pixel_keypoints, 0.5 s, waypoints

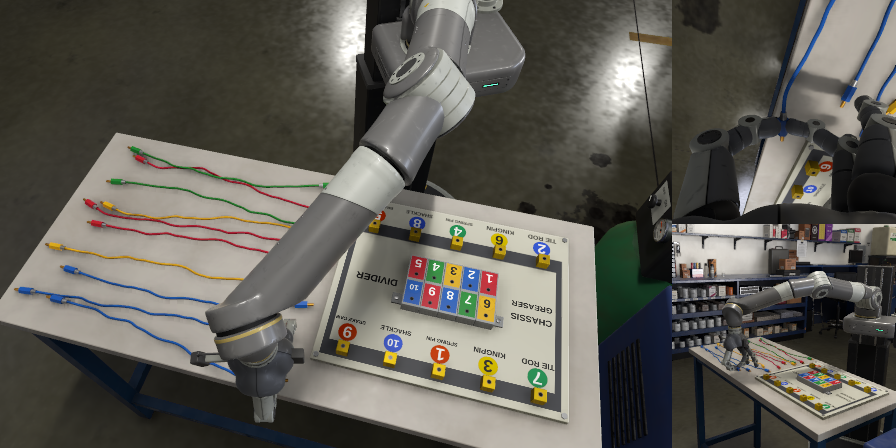R -113 268 870, 0 52 85, 0 -85 52, 5, tips 0 -16 158, 30 99 174, 0 12 160, -30 99 174. Base. Camera 919, 0 -56 -83

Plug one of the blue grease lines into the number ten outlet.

R471629471457677471455660468t500511494i500505497m500481488r500505498 B500500500
